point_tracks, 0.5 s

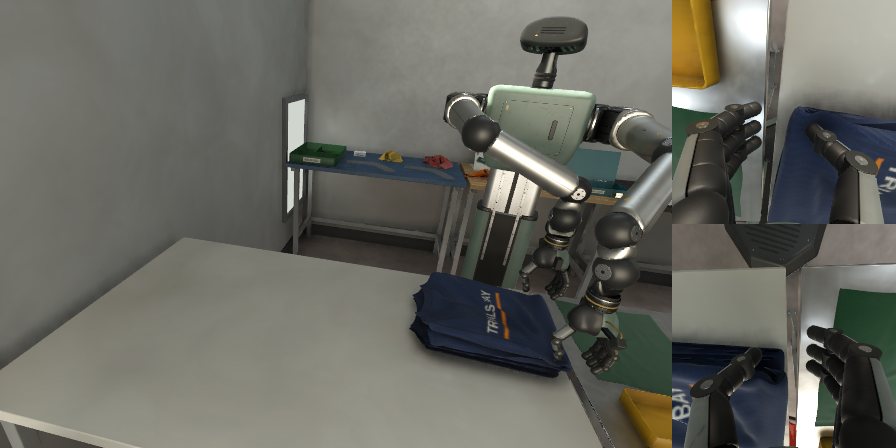R 607 193 1078, -6 91 42, 99 12 -12, 52, tips 0 -35 145, 23 34 147, 0 34 147, -23 34 147. L 546 305 823, -8 91 41, -98 -14 12, 51, tips 0 35 145, 23 -34 146, 0 -34 146, -23 -34 146. Base. Camera 645, 6 -91 -41
0: (550.8, 252.7, 1.028)
1: (525.7, 286.1, 1.082)
2: (550.9, 289.5, 1.074)
3: (0.000, -0.035, 0.145)
4: (0.023, 0.034, 0.147)
5: (0.000, 0.034, 0.147)
6: (-0.023, 0.034, 0.147)
10: (593.7, 314.4, 0.774)
11: (557.7, 354.0, 0.827)
12: (591.0, 359.8, 0.819)
13: (0.000, 0.035, 0.145)
14: (0.023, -0.034, 0.146)
15: (0.000, -0.034, 0.146)
16: (-0.023, -0.034, 0.146)
base: (0.000, 0.000, 0.000)

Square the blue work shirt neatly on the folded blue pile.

0: (550.5, 241.2, 1.013)
1: (525.1, 275.7, 1.066)
2: (550.8, 279.1, 1.058)
3: (0.000, -0.036, 0.145)
10: (592.2, 297.5, 0.766)
11: (555.9, 338.7, 0.819)
12: (590.0, 344.3, 0.810)
13: (0.000, 0.036, 0.145)
